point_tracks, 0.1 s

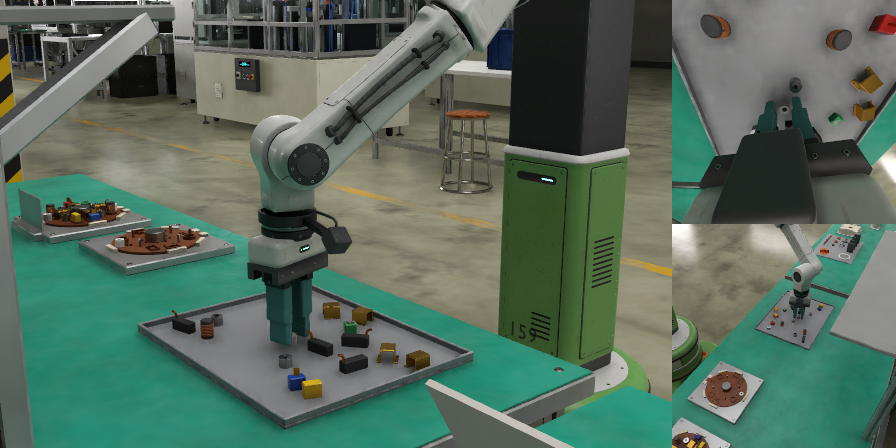R -57 129 1052, 1 97 25, 60 -20 77, 24. Base. Camera 411, -1 -97 -25
0: (287.2, 234.1, 1.022)
1: (277.5, 333.5, 1.035)
2: (300.4, 322.8, 1.069)
base: (0.000, 0.000, 0.000)

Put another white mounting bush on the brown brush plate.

0: (287.2, 234.1, 1.022)
1: (283.9, 330.4, 1.044)
2: (294.3, 325.6, 1.060)
